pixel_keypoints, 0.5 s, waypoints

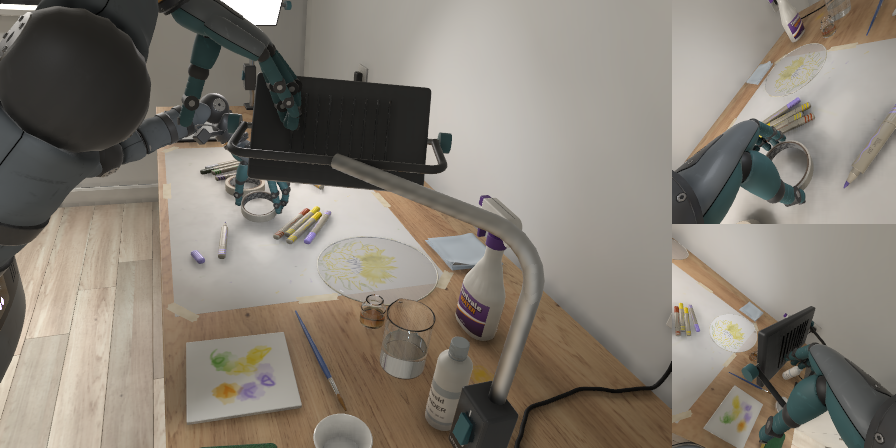R -115 -127 591, -8 87 48, 95 -8 30, 96, tips 15 -12 123, 21 106 124, 4 106 125, -13 107 122, -28 104 102. L -172 -47 1124, -8 87 48, -97 -17 15, 78, tips 16 -2 126, 21 -96 127, 4 -94 125, -13 -94 122, -28 -95 107. Camera 1292, 8 -87 -48

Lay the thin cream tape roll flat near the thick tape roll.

R400172499350338499450336499 L422405510404475509439484511t499491500i500502500m500508500r500501500l500501501
